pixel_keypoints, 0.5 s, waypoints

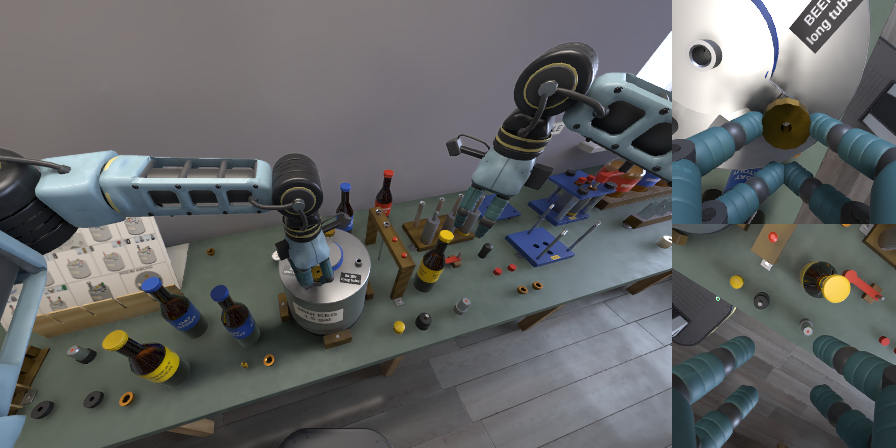R 253 -11 432, 0 70 71, 65 -54 53, 35, tips 18 -26 131, 19 26 131, -19 26 131, -19 -26 131. L -53 103 481, 0 70 71, 53 60 -60, 23, tips 18 21 130, 19 -18 131, -19 -5 130, -19 5 130. Base. Head 0 45. Camera 1370, 0 -70 -71

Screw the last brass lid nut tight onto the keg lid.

R671401500633501503642479497t500500500i500499499m500500500r500500500 L470501535470568540479555518t500489497i499516494m500515492r500486493
